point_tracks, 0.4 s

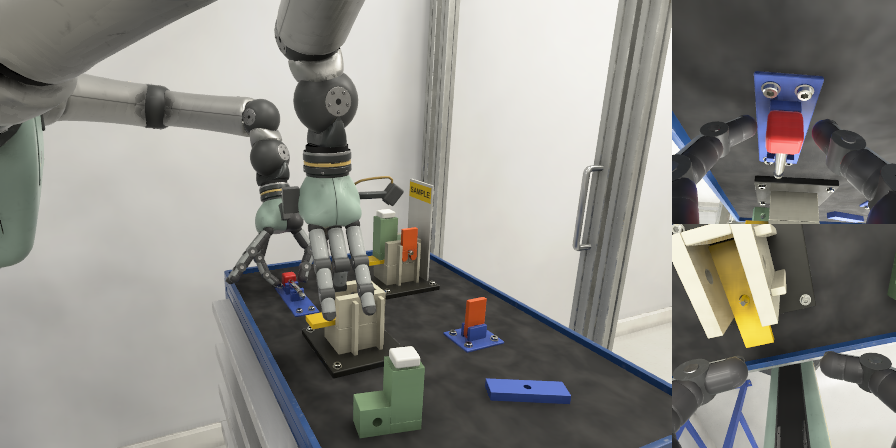R -8 77 626, 2 96 28, 24 27 -93, 43, tips 0 -31 129, 23 99 132, 0 29 130, -23 96 134. L -91 98 890, 16 98 -12, 92 -11 37, 37, tips 0 28 145, 23 -103 129, 0 -26 147, -23 -103 129. Base. Camera 370, 0 -96 -27
0: (327.0, 192.9, 0.592)
1: (324.0, 272.3, 0.656)
2: (334.7, 290.7, 0.597)
3: (0.000, -0.031, 0.129)
4: (0.023, 0.099, 0.132)
5: (0.000, 0.029, 0.130)
6: (-0.023, 0.096, 0.134)
10: (277.5, 213.0, 0.905)
11: (301.1, 272.8, 0.901)
12: (272.4, 277.2, 0.880)
13: (0.000, 0.028, 0.145)
14: (0.023, -0.103, 0.129)
15: (0.000, -0.026, 0.147)
16: (-0.023, -0.103, 0.129)
base: (0.000, 0.000, 0.000)

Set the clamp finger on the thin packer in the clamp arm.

0: (410.0, 195.2, 0.531)
1: (374.6, 282.1, 0.587)
2: (391.4, 304.1, 0.528)
3: (0.000, -0.032, 0.129)
4: (0.023, 0.103, 0.129)
5: (0.000, 0.030, 0.131)
6: (-0.023, 0.102, 0.130)
10: (278.0, 213.1, 0.905)
11: (301.5, 272.9, 0.900)
12: (272.9, 277.3, 0.879)
